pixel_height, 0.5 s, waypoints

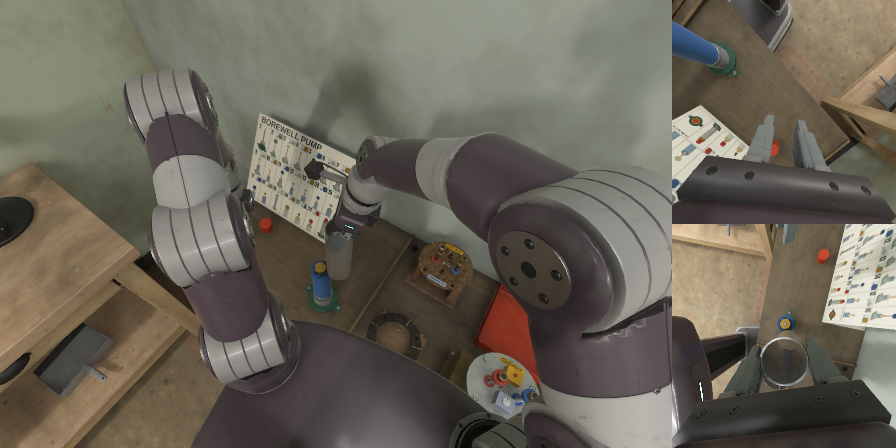R 1 526 335, -30 95 8, 23 -1 97, 58. L -248 684 439, 1 99 -16, -100 0 -2, 29. Base. Head 24 56. Camera 931, 0 83 56, 100 0 0

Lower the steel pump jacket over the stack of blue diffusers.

R314228392500500500492 L240229248500500500500 B500500500 E499500
